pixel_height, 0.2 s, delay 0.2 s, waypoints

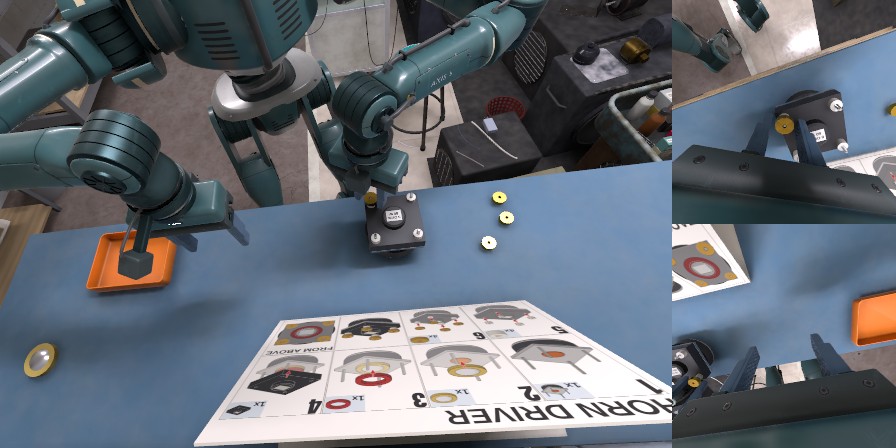R -236 423 197, -1 100 1, -100 -1 -8, 72. L -3 497 301, 0 100 -1, 88 0 -48, 33. Base. Camera 587, -12 89 45, 99 13 0

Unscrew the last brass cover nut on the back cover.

R216239164499499500500 L369195089500499500482 B499500500
